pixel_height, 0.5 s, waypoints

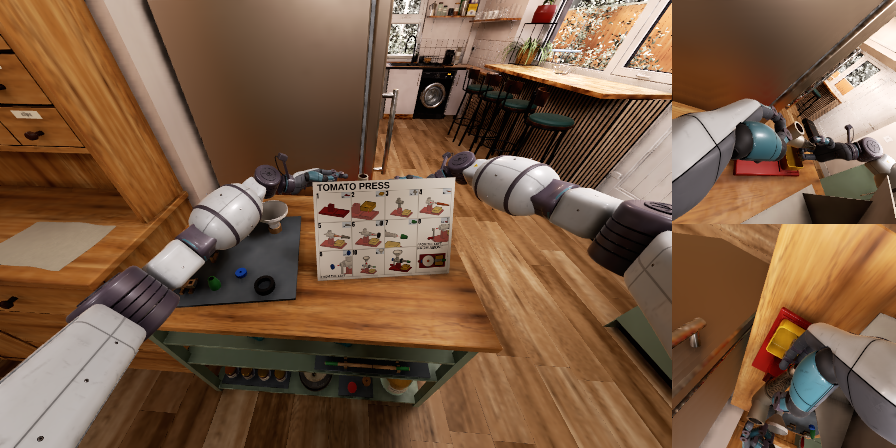R 214 467 744, -98 2 20, 2 100 0, 42, tips 21 27 153, 30 89 154, 6 89 154. L 13 425 687, 94 27 -23, -19 -18 -97, 0, tips 45 -95 117, 41 -136 150, 7 -50 80. Base. Head -10 41. Camera 594, 0 65 76, 100 0 0

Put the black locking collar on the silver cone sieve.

R403189128t500499500i500500500m500500500 L339187168t500500501i500501500m500500500 B500500500
